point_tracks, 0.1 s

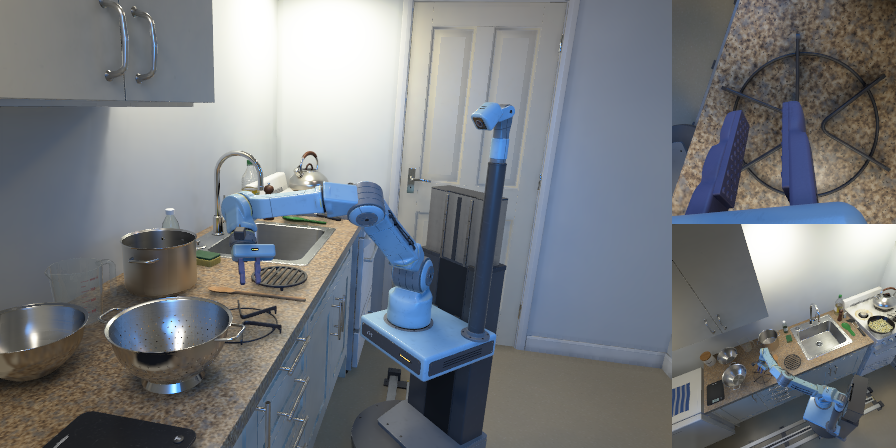R -223 135 1132, 14 91 -40, -94 -1 -34, 25. Base. Camera 558, 4 -97 -25
0: (241.4, 233.3, 1.180)
1: (253.4, 277.9, 1.140)
2: (234.7, 278.5, 1.125)
base: (0.000, 0.000, 0.000)

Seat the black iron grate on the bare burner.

0: (238.8, 248.7, 1.189)
1: (248.9, 292.7, 1.139)
2: (230.0, 293.4, 1.128)
